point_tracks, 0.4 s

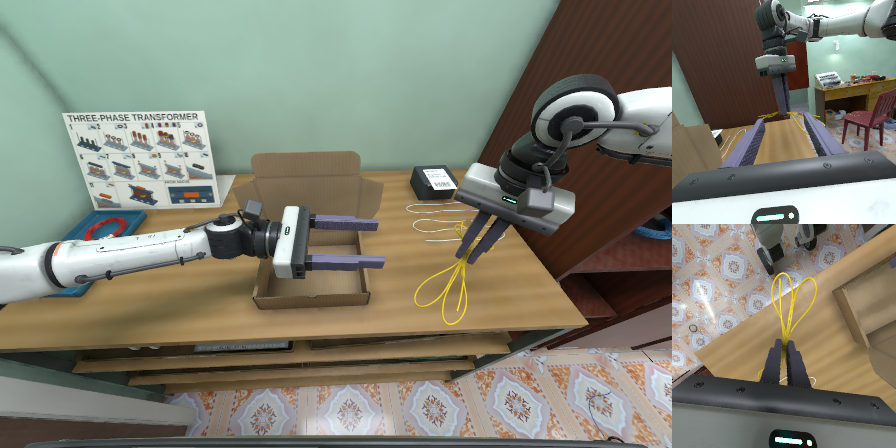R 252 57 429, 0 68 73, -80 -44 41, 10. L 68 33 403, 100 3 4, 0 74 -68, 72. Base. Head 0 47. Camera 530, 0 -68 -73
0: (500.1, 206.4, 0.342)
1: (474.9, 256.4, 0.423)
2: (458.6, 248.6, 0.436)
10: (305.8, 239.3, 0.398)
11: (376.0, 263.3, 0.371)
12: (370.0, 222.5, 0.434)
base: (0.000, 0.000, 0.000)
head: (0.001, 0.821)

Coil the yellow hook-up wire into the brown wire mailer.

0: (443.6, 197.7, 0.327)
1: (427.7, 248.1, 0.414)
2: (413.4, 245.9, 0.417)
10: (305.6, 239.3, 0.398)
11: (375.8, 263.4, 0.371)
12: (369.9, 222.7, 0.434)
head: (0.002, 0.819)
